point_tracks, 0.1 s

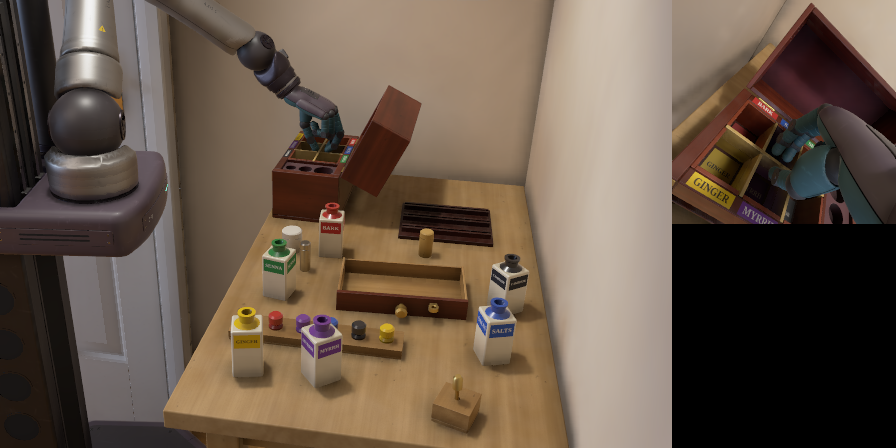R -30 -164 1560, 6 89 44, 99 -1 -13, 12, tips 15 33 125, 23 60 125, 6 61 125, -10 41 65, -22 40 58. Base. Camera 667, 3 -89 -45
0: (316.5, 88.8, 1.506)
1: (313.2, 144.8, 1.562)
2: (328.5, 144.5, 1.557)
3: (0.015, 0.033, 0.125)
4: (0.023, 0.060, 0.125)
5: (0.006, 0.061, 0.125)
6: (-0.010, 0.041, 0.065)
7: (-0.022, 0.040, 0.058)
base: (0.000, 0.000, 0.000)

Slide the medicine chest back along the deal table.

0: (316.0, 87.4, 1.504)
1: (311.5, 143.5, 1.560)
2: (329.3, 143.1, 1.555)
3: (0.015, 0.027, 0.124)
4: (0.023, 0.066, 0.125)
5: (0.006, 0.067, 0.125)
6: (-0.010, 0.041, 0.066)
7: (-0.021, 0.040, 0.059)
